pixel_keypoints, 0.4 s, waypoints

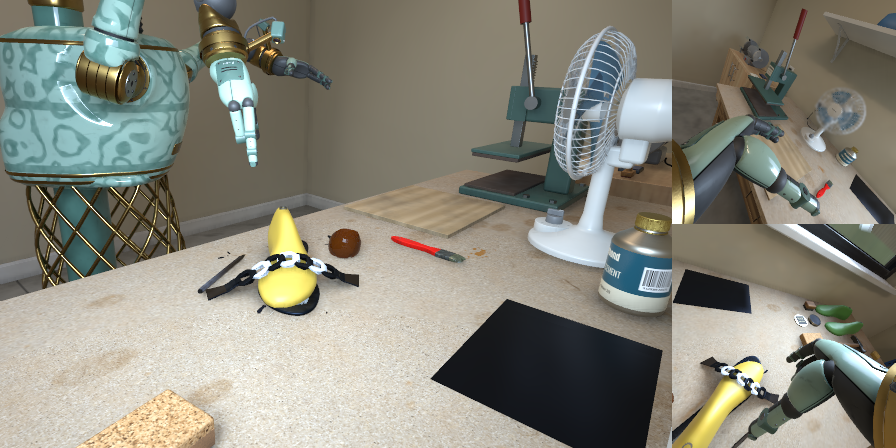R -113 -108 611, 14 84 53, 13 51 -85, 61, tips 13 -10 103, 12 89 104, 5 37 63. L -61 -341 1036, 40 57 -71, -85 -6 -52, 81, tips 13 10 103, 18 -89 104, 3 -89 105. Camera 307, 4 -95 -32

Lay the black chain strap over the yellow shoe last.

done
